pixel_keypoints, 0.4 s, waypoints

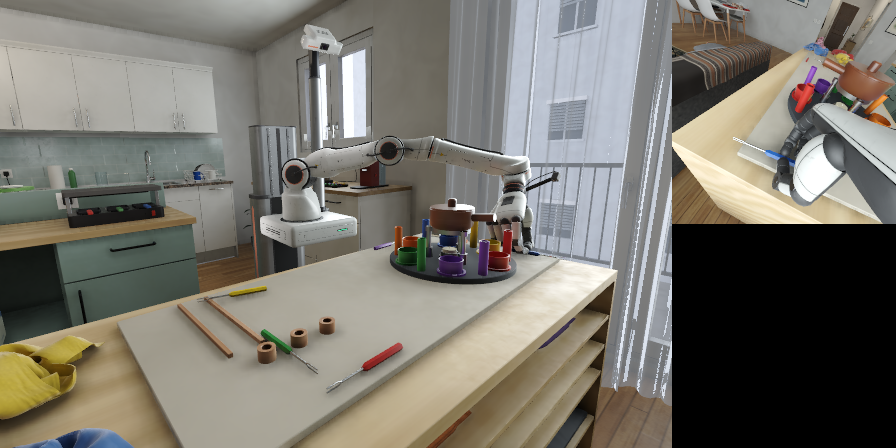R 559 90 1000, 22 97 -3, -74 15 -65, 0, tips 24 52 154, 26 77 157, 9 62 105, -14 57 93, -30 56 84. Base. Camera 315, -3 -98 -20

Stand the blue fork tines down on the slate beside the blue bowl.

R677482498688541499686543499t501506498i501495497m500499492r500500493l501501494 B500500500
